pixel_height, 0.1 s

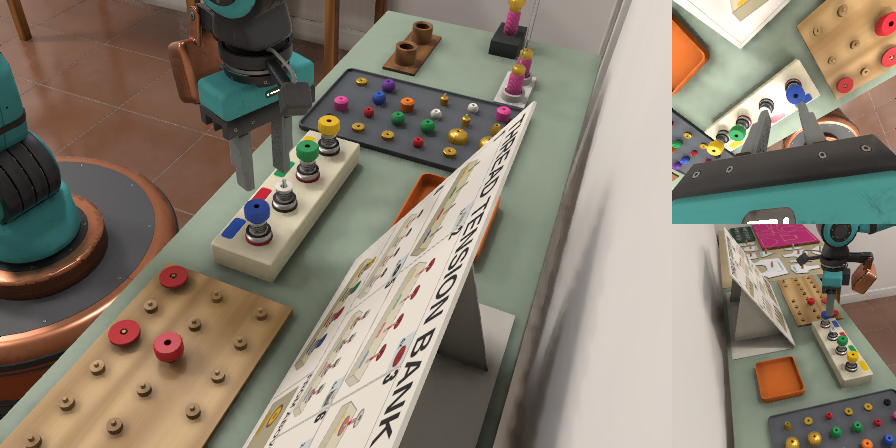R -70 419 541, 0 100 -1, -74 -1 -68, 39. Camera 536, 2 68 73, 100 -2 0

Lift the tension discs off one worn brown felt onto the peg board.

R280156110501493500500
